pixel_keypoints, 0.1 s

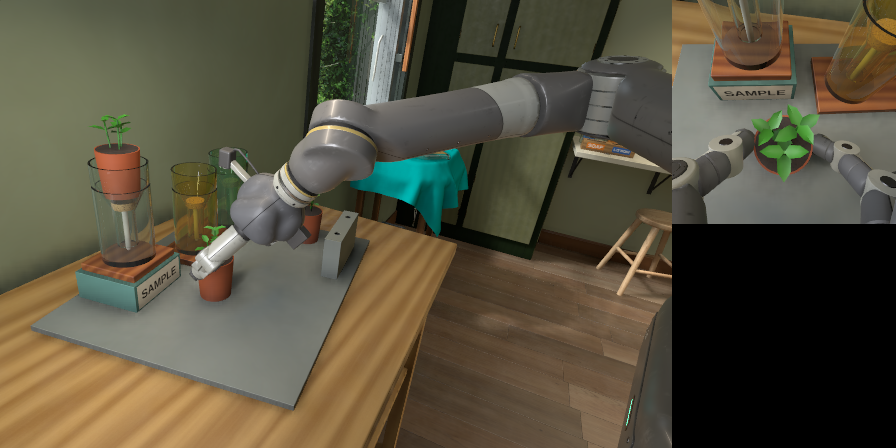R -181 50 647, -68 54 49, 34 -36 87, 52, tips 0 -39 176, 30 115 165, 0 35 178, -30 116 164. Camera 413, 10 -90 -42

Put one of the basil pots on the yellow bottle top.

R429464487372542498392520479t500506499i500492505m500492499r500492505
